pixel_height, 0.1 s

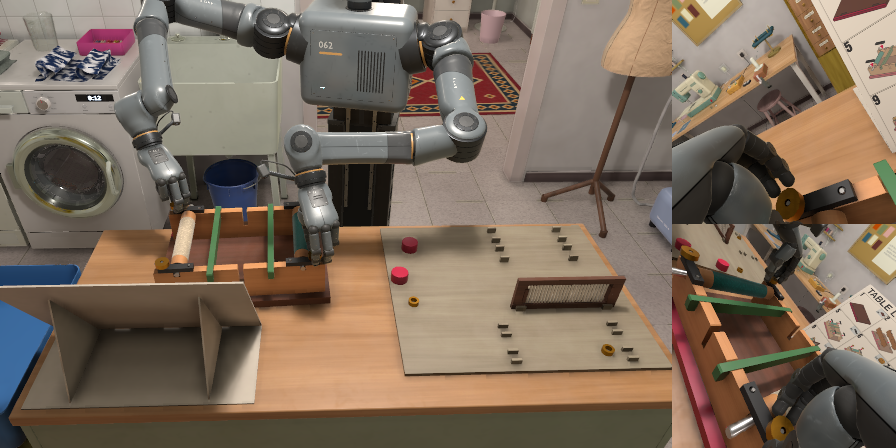R -362 711 1040, 2 100 -3, 61 -4 -79, 24, tips 18 26 124, 25 65 124, 6 68 125, -13 41 58. L -36 712 864, 2 100 -4, -37 4 93, 33, tips 16 -22 123, 26 -72 125, 6 -72 124, -13 -40 66. Base. Camera 839, 1 60 80, 100 -1 0

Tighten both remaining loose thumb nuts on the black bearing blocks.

R176200129501463500507t500496500i501505500m500505500r500500502 L314251127500500500501t500500500i500500500m500499500r500500500 B500500500
